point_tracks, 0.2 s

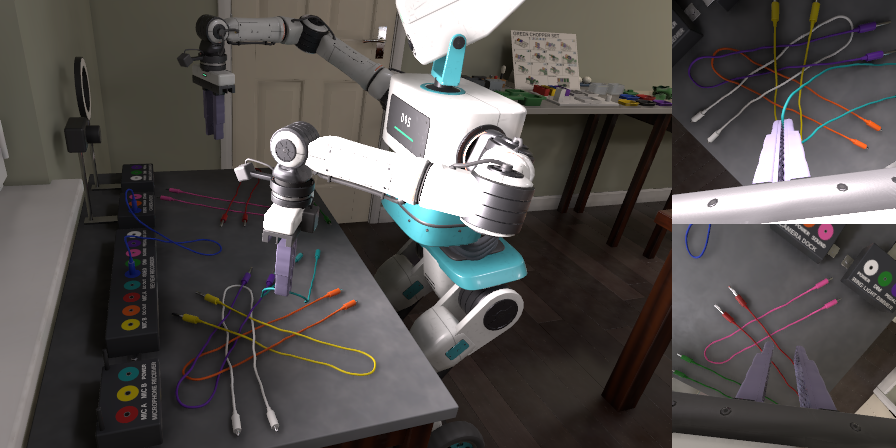R -323 -244 1331, -9 87 48, -68 -40 61, 30. L -91 108 872, -12 88 45, 20 -43 88, 3. Base. Camera 1370, 9 -88 -47
0: (212.5, 85.9, 1.274)
1: (218.6, 134.0, 1.316)
2: (208.7, 128.6, 1.346)
10: (287.8, 224.5, 0.818)
11: (284.4, 281.8, 0.882)
12: (280.6, 288.8, 0.862)
base: (0.000, 0.000, 0.000)

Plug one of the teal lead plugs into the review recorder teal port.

0: (212.5, 86.0, 1.274)
1: (218.7, 134.1, 1.316)
2: (208.7, 128.6, 1.347)
10: (278.2, 262.0, 0.812)
11: (276.9, 316.9, 0.877)
12: (273.3, 324.1, 0.859)
